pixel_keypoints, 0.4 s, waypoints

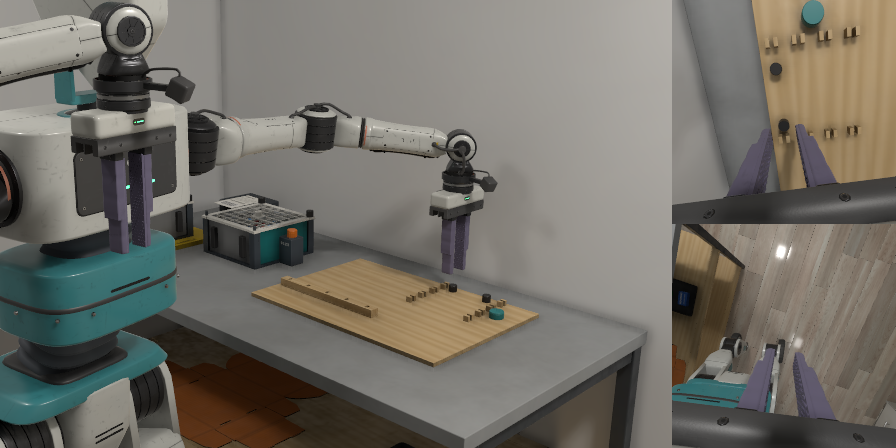R -258 20 1127, -2 96 27, -56 22 -80, 26. L 250 88 1911, -2 96 27, -68 19 -71, 33. Base. Camera 1521, 2 -96 -27

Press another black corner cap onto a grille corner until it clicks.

L618508506608592506623584505 B500500500
